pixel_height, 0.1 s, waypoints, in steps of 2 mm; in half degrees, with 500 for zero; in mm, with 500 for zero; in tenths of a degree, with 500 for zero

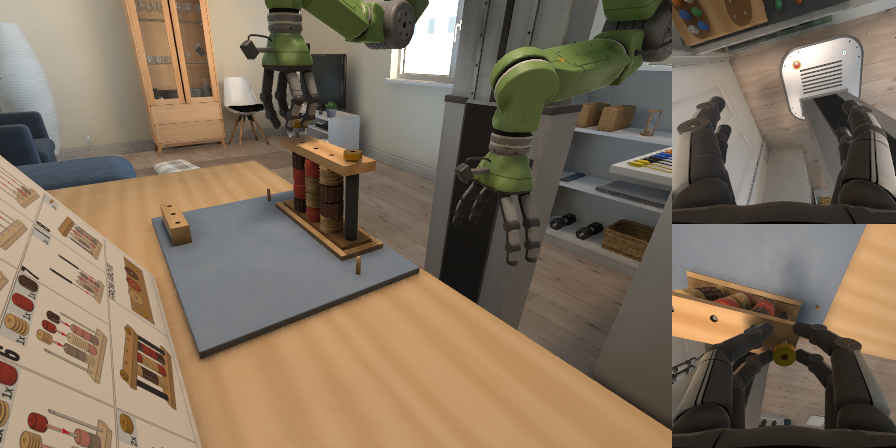R -89 114 705, 0 100 0, -74 0 67, 20, tips 18 -18 147, 18 18 147, -18 20 147, -18 -20 147. L 274 287 556, 0 100 0, -28 0 96, 126, tips 18 74 147, 18 -74 147, -18 -74 147, -18 74 147. Base. Camera 1095, 0 43 90, 100 0 0

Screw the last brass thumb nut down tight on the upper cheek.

R289120490500500500501t500500500i500501500m500485495r500516494 L490235404500498500500 B501500500
